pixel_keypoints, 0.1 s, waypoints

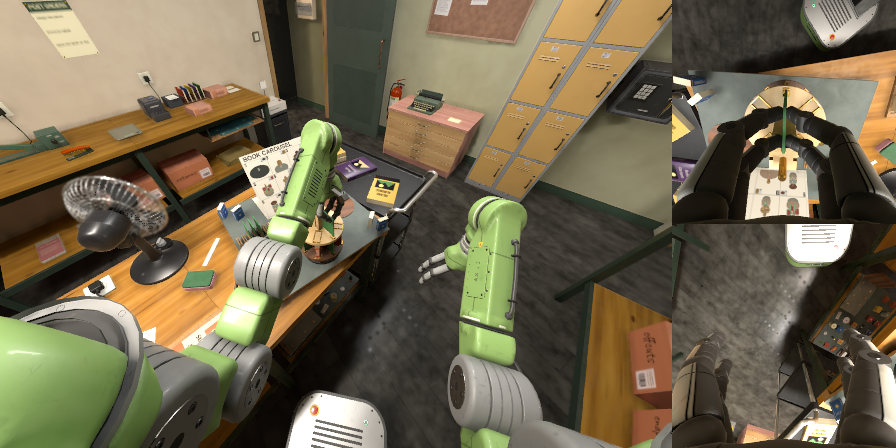R 319 156 635, 0 67 74, -98 -13 12, 126, tips 18 -74 147, 18 74 147, -18 74 147, -18 -74 147. L -26 -29 709, 4 66 75, -78 49 -40, 0, tips 19 8 146, 18 -7 146, -18 -7 146, -18 8 146. Base. Head 10 48. Camera 792, 0 -67 -75

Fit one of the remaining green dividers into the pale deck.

R629545499638587499584575499 L489441497487488497494482502t500491496i500515492m500514493r500485492 B500500500 E498499
